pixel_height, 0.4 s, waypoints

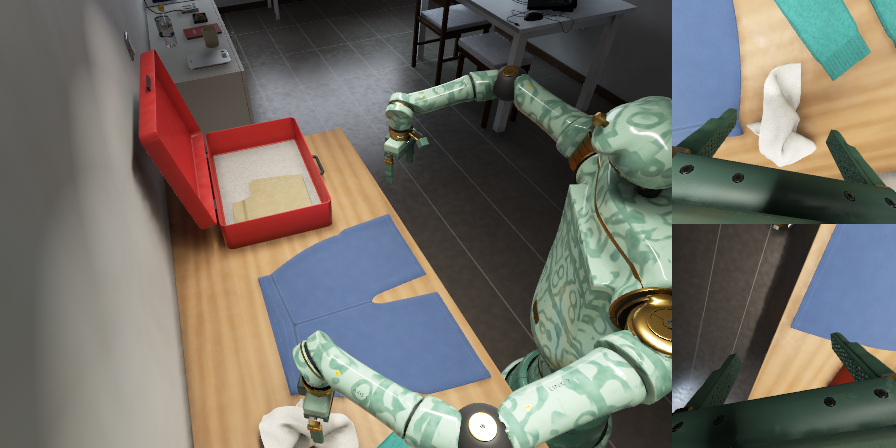R 161 877 1137, 3 100 -1, -58 1 -81, 110. L -63 934 415, 0 100 1, -20 1 -98, 110. Base. Camera 1080, -3 70 72, 100 4 0

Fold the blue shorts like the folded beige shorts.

R398180157500500500500 L325417100 B500500500
